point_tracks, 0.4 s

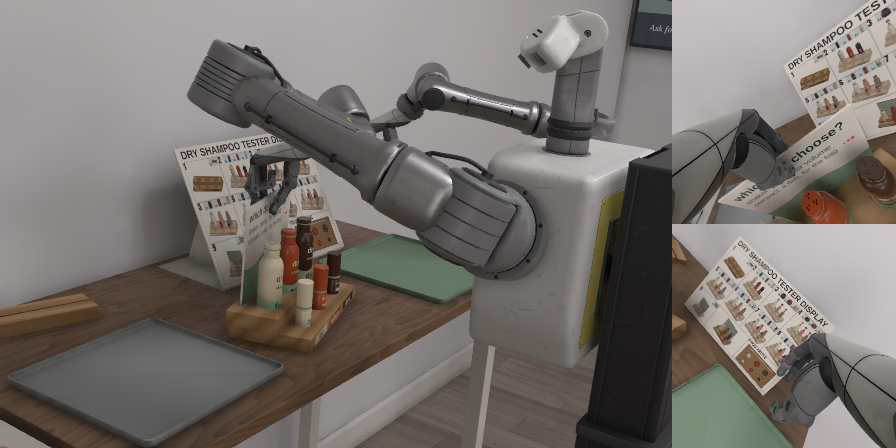R 86 -125 2023, -8 96 28, -94 -16 30, 38, tips 14 23 134, 25 77 135, 7 78 135, -11 43 71. L -126 -34 1665, -19 95 26, 94 25 -21, 0, tips 17 -41 134, 26 -56 135, 6 -57 135, -11 -47 61. Base. Camera 1497, 7 -96 -28
0: (378.0, 115.0, 1.990)
1: (385.5, 169.5, 2.014)
2: (361.0, 165.8, 2.032)
3: (0.014, 0.023, 0.134)
4: (0.025, 0.077, 0.135)
5: (0.007, 0.078, 0.135)
6: (-0.011, 0.043, 0.071)
10: (278.3, 142.3, 1.633)
11: (272.2, 206.1, 1.663)
12: (262.2, 203.5, 1.667)
13: (0.017, -0.041, 0.134)
14: (0.026, -0.056, 0.135)
15: (0.006, -0.057, 0.135)
16: (-0.011, -0.047, 0.061)
base: (0.000, 0.000, 0.000)

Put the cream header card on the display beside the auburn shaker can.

0: (378.1, 115.1, 1.990)
1: (385.6, 169.5, 2.014)
2: (361.1, 165.8, 2.032)
3: (0.014, 0.024, 0.134)
6: (-0.011, 0.044, 0.071)
10: (277.5, 143.5, 1.631)
11: (271.7, 207.3, 1.661)
12: (261.7, 204.7, 1.666)
13: (0.014, -0.057, 0.128)
14: (0.024, -0.048, 0.132)
15: (0.006, -0.051, 0.132)
